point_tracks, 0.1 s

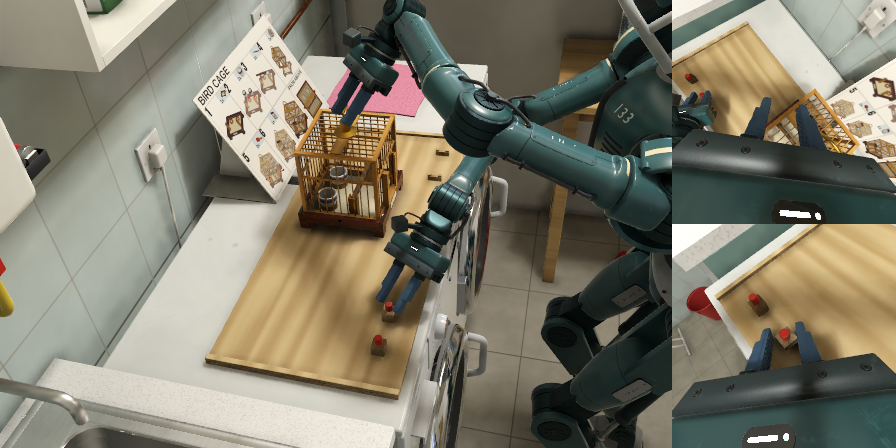R 101 143 1284, -50 86 6, -69 -44 58, 32. L 14 -207 1302, -51 79 35, -40 -57 72, 36. Base. Camera 1852, -9 -75 -65
0: (423.0, 244.3, 1.277)
1: (400.2, 307.6, 1.269)
2: (379.7, 293.5, 1.299)
10: (376.5, 56.2, 1.261)
11: (336.5, 105.4, 1.322)
12: (348.6, 119.1, 1.283)
base: (0.000, 0.000, 0.000)

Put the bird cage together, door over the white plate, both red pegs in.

0: (422.9, 244.2, 1.277)
1: (395.3, 304.2, 1.276)
2: (384.3, 296.6, 1.292)
10: (376.6, 56.2, 1.261)
11: (336.5, 105.5, 1.322)
12: (348.7, 119.2, 1.282)
